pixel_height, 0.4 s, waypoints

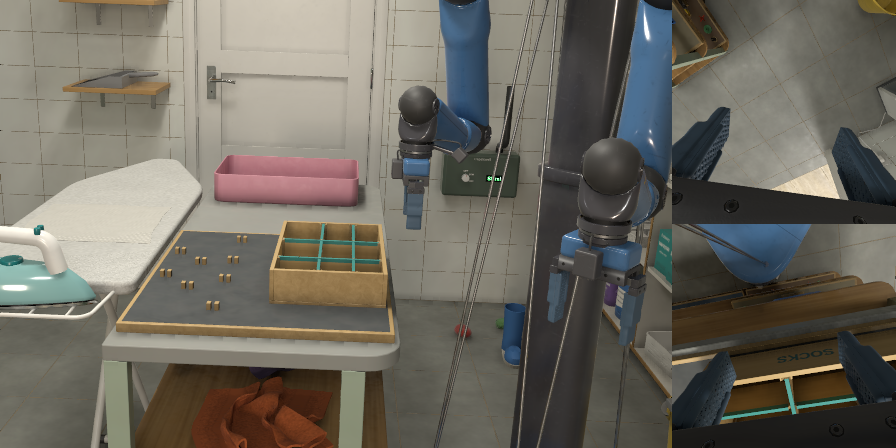R 169 439 1530, 0 100 0, -3 0 -100, 94. L 370 437 1015, 0 100 0, 73 0 -68, 94. Base. Camera 585, 1 29 96, 100 -4 0

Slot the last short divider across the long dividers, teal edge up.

done
